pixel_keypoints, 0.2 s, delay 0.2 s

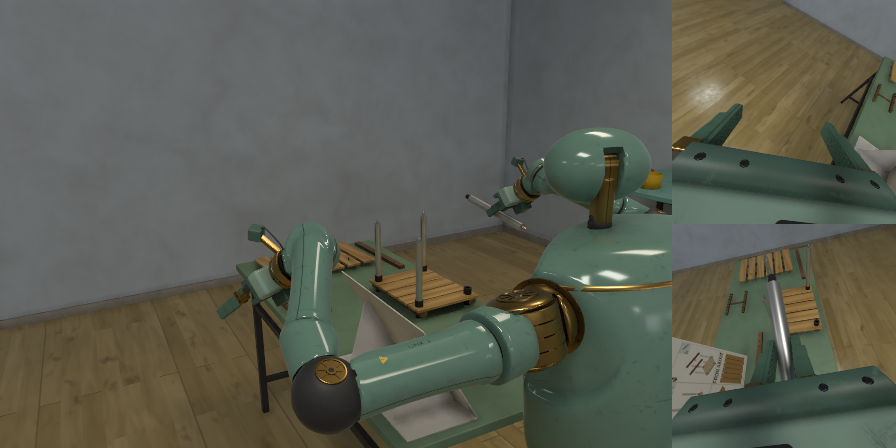R 444 -36 1579, -37 40 84, 86 -18 47, 21. L -165 143 1060, -61 49 62, 60 -24 77, 110. Base. Camera 828, -4 -96 -28

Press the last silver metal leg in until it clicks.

R684451500652481502660478499 L447571501435595500386630501 B484427537
